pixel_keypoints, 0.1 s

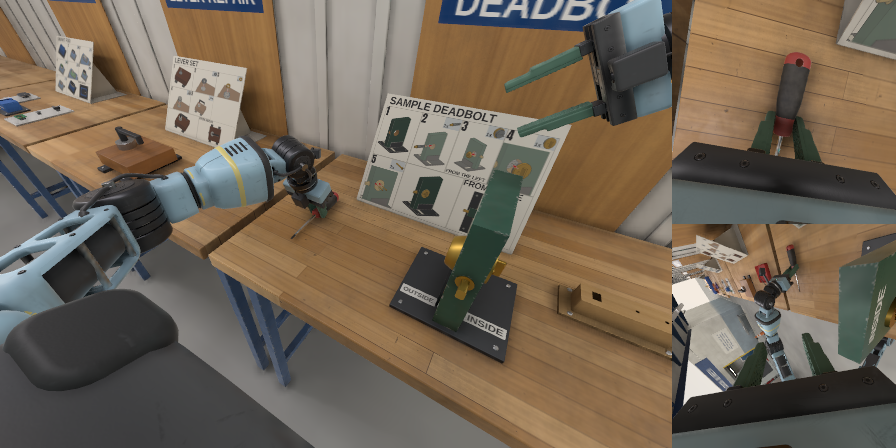R 241 -151 361, -78 23 59, 46 84 28, 50. L -49 -37 764, 20 50 84, 84 36 -42, 25. Base. Camera 491, 0 -76 -65

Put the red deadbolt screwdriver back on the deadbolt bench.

R818242500 L468439502484482508479477495 B500500500
